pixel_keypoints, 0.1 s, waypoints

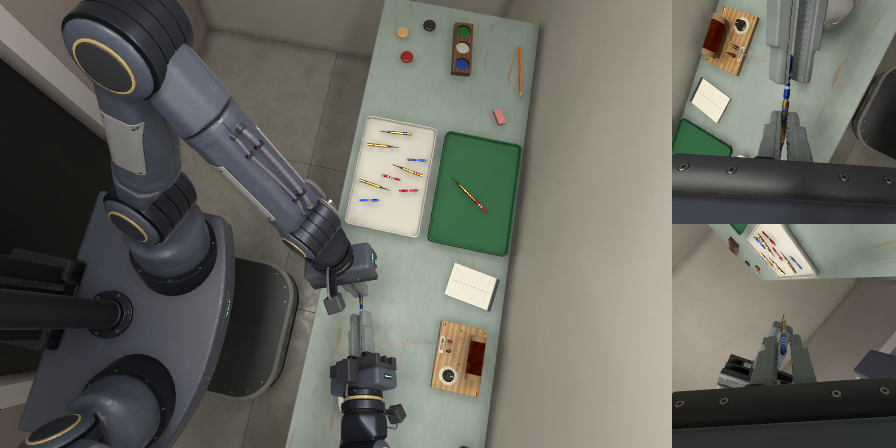R 43 168 775, 0 -84 54, -66 40 63, 13. L 42 118 797, 35 51 78, -94 19 30, 6. Camera 982, 0 -22 -98

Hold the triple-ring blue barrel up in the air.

R526749500526638496521647504 L504551498517597499528595502
